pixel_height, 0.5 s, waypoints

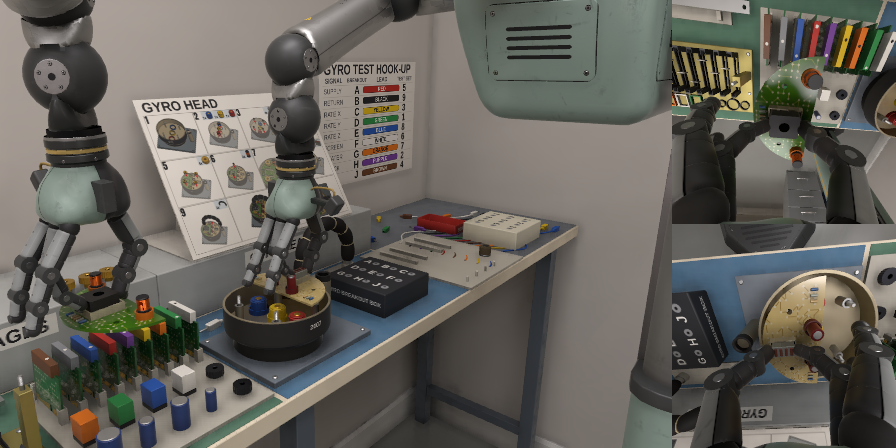R -60 309 820, 0 100 0, -66 0 -75, 20, tips 0 -20 144, 23 81 144, 0 18 146, -23 83 143. L -265 245 573, 1 100 1, 64 -1 76, 28, tips 0 24 145, 23 -77 145, 0 -22 145, -23 -80 145. Base. Camera 427, 0 28 96, 100 0 0

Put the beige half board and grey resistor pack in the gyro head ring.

R298267116500499500485t500513495i500500500m500480492r500505496 L098290183500500500484t500485496i500500500m500522492r500500500 B500500500
